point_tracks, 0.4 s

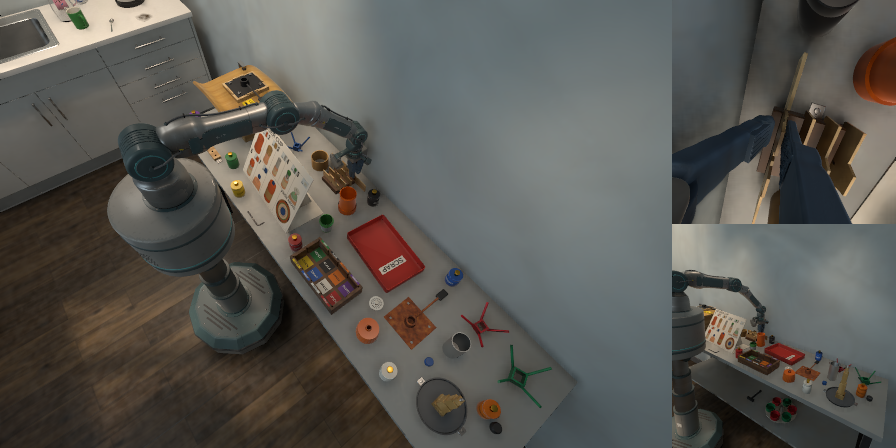R 78 -232 1575, -1 53 85, -80 51 -32, 14. Base. Camera 2090, 2 -53 -85
0: (353.1, 154.7, 1.473)
1: (354.6, 171.1, 1.580)
2: (348.9, 174.5, 1.570)
base: (0.000, 0.000, 0.000)

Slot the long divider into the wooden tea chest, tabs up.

0: (353.2, 154.8, 1.473)
1: (353.5, 171.9, 1.578)
2: (350.1, 173.9, 1.572)
